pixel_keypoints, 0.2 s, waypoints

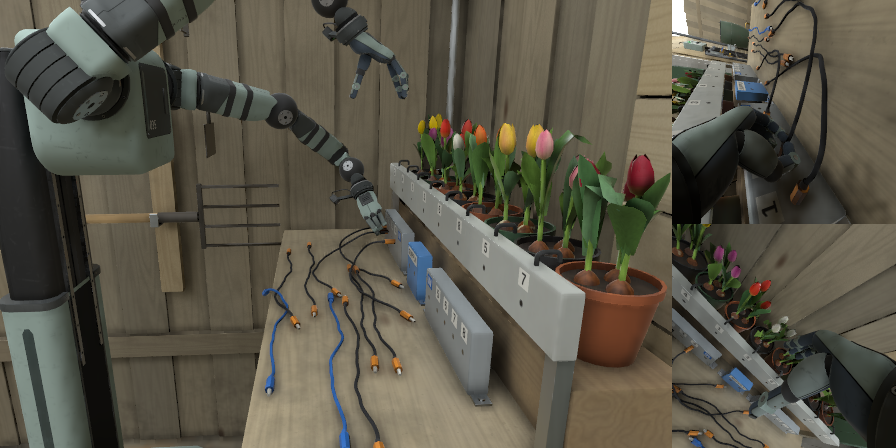R 85 -266 942, 1 97 26, 100 -2 6, 81, tips 13 -10 103, 18 89 104, 3 90 105, -11 90 102. L 117 28 1256, 45 86 25, -4 -26 97, 0, tips 16 -31 89, 16 -46 91, 6 -37 59, -8 -34 53. Base. Camera 1198, -1 -97 -26

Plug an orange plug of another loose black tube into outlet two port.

R542211501517306501566305501 L528455499547509502548514496t501482490i504517488m500500498r500500498 B500500500
